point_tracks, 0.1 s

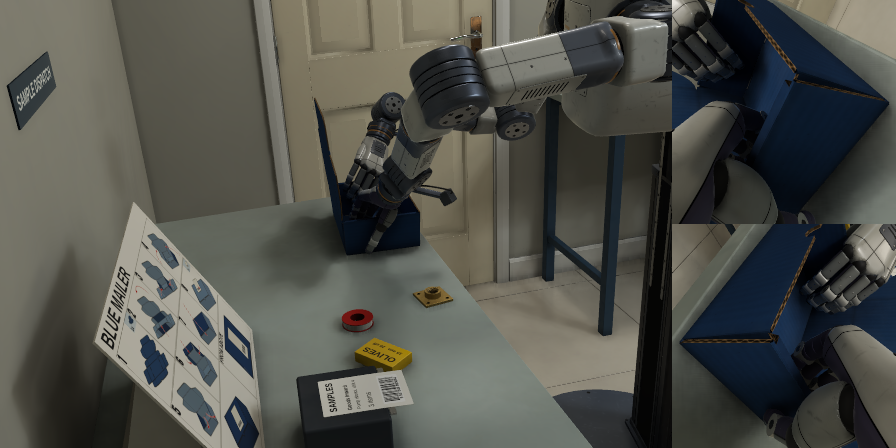R 53 -63 1693, -47 81 34, 6 41 -91, 18, tips 16 34 123, 21 68 125, 4 66 125, -13 65 122, -28 67 109. L 69 34 1504, -38 86 33, 3 37 -93, 56, tips 15 -11 125, 21 -81 125, 4 -83 125, -13 -83 122, -27 -86 109. Base. Camera 1440, -9 -92 -39
0: (382.9, 152.6, 1.653)
1: (357.0, 192.9, 1.711)
2: (358.5, 199.1, 1.676)
3: (0.016, 0.034, 0.123)
4: (0.021, 0.068, 0.125)
5: (0.004, 0.066, 0.125)
6: (-0.013, 0.065, 0.122)
7: (-0.028, 0.067, 0.109)
10: (391.5, 188.5, 1.465)
11: (369.4, 246.4, 1.469)
12: (366.8, 232.2, 1.540)
13: (0.015, -0.011, 0.125)
14: (0.021, -0.081, 0.125)
15: (0.004, -0.083, 0.125)
16: (-0.013, -0.083, 0.122)
17: (-0.027, -0.086, 0.109)
base: (0.000, 0.000, 0.000)

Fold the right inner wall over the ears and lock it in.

0: (380.8, 153.2, 1.663)
1: (354.0, 195.2, 1.705)
2: (355.3, 198.4, 1.684)
3: (0.017, 0.053, 0.116)
4: (0.021, 0.053, 0.121)
5: (0.005, 0.058, 0.123)
6: (-0.013, 0.063, 0.122)
7: (-0.028, 0.065, 0.109)
10: (392.5, 193.4, 1.469)
11: (371.0, 251.3, 1.470)
12: (368.6, 237.9, 1.541)
13: (0.014, -0.011, 0.125)
14: (0.025, -0.080, 0.126)
16: (-0.013, -0.084, 0.122)
17: (-0.028, -0.085, 0.109)
